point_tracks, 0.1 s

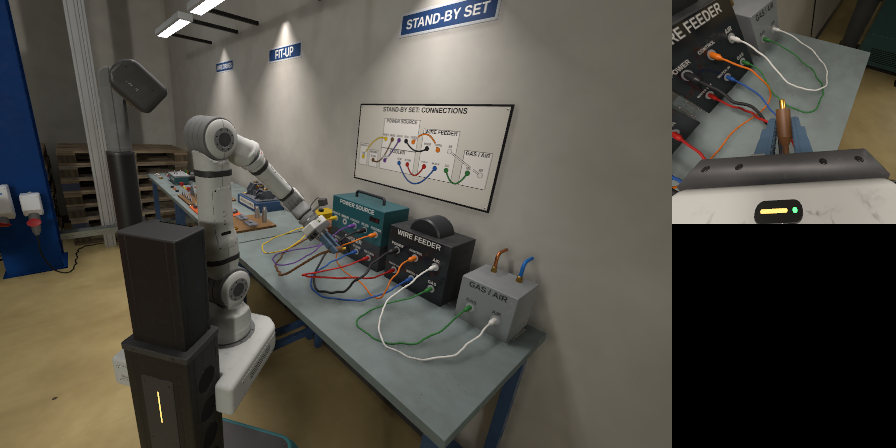R -3 84 1054, 67 75 -1, -31 27 -91, 20. Base. Camera 616, 7 -95 -31
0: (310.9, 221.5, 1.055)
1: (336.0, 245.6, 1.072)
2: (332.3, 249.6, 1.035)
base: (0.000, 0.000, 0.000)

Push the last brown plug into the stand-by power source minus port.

0: (301.9, 216.3, 1.082)
1: (325.2, 240.7, 1.100)
2: (323.7, 242.6, 1.081)
